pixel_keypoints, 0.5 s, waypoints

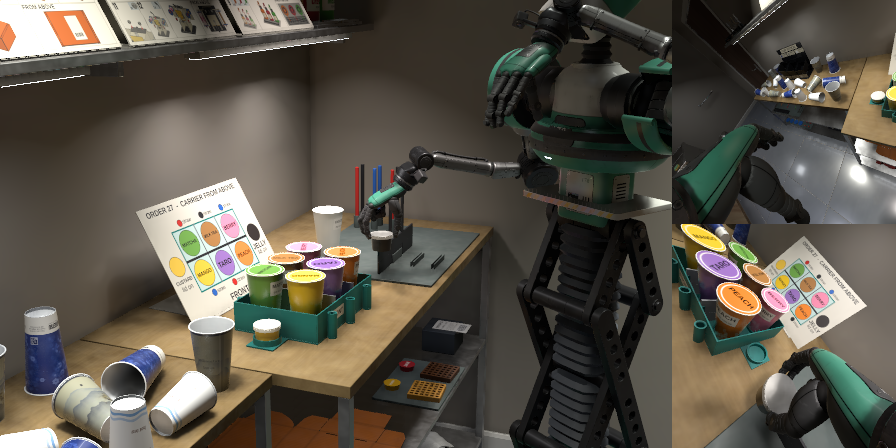R 120 24 2264, 0 96 27, -100 3 -8, 54, tips 15 12 124, 24 81 125, 6 82 126, -10 41 57, -22 41 51. L 325 -194 1563, 1 97 26, 84 -15 52, 96, tips 15 12 123, 21 -106 124, 4 -106 125, -13 -107 122, -28 -104 102. Base. Camera 754, -1 -97 -26

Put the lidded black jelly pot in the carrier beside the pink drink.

R510443475521511471499510480t501523496i499489499m500488498r499500500l500500500 L679240500 B500500500
